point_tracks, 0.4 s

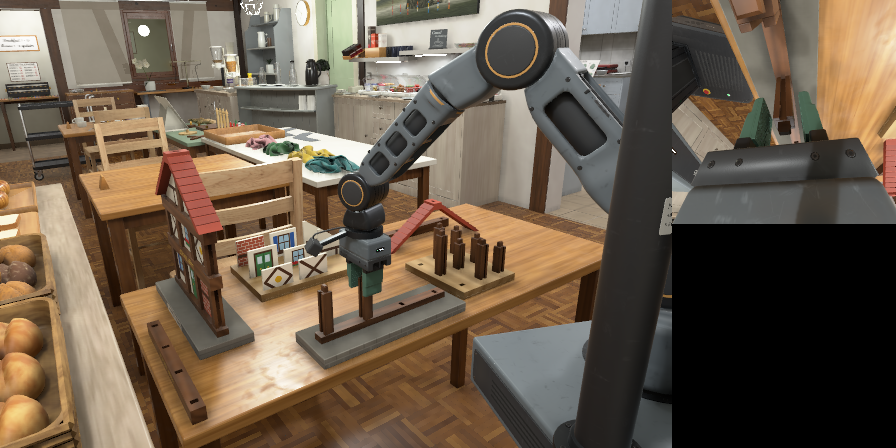R 55 114 909, 3 94 33, -54 -27 80, 36. Base. Camera 521, -4 -94 -33
0: (363.1, 223.6, 0.869)
1: (372.6, 288.2, 0.887)
2: (355.5, 277.5, 0.932)
base: (0.000, 0.000, 0.000)

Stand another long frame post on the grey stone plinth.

0: (362.9, 215.9, 0.864)
1: (372.4, 281.0, 0.882)
2: (355.3, 270.6, 0.927)
